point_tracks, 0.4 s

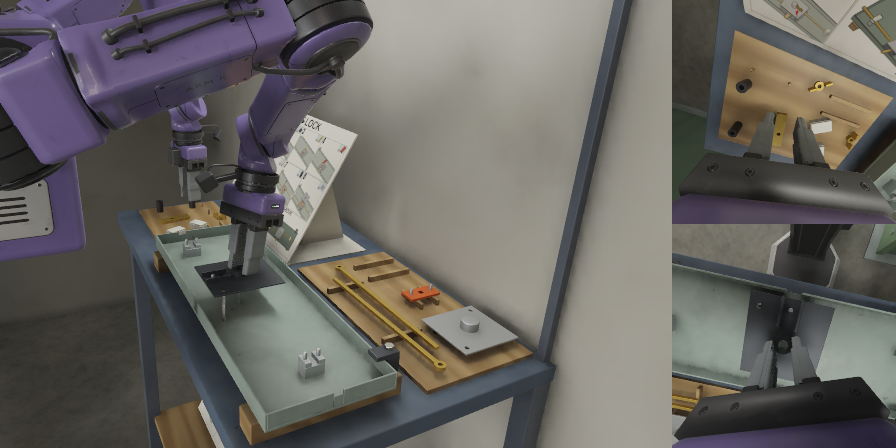R -149 64 865, -18 96 20, -78 -26 56, 24. L -350 -74 1289, -5 93 35, 63 30 -71, 29. Base. Camera 483, 5 -93 -36
0: (253.8, 190.1, 0.842)
1: (252.3, 266.7, 0.853)
2: (233.7, 258.5, 0.878)
10: (187.3, 143.3, 1.247)
11: (194.2, 195.1, 1.272)
12: (185.2, 189.8, 1.307)
base: (0.000, 0.000, 0.000)

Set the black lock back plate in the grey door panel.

0: (254.1, 193.3, 0.844)
1: (247.4, 267.4, 0.862)
2: (238.8, 263.6, 0.873)
10: (187.3, 143.2, 1.247)
11: (194.2, 195.1, 1.272)
12: (185.2, 189.7, 1.307)
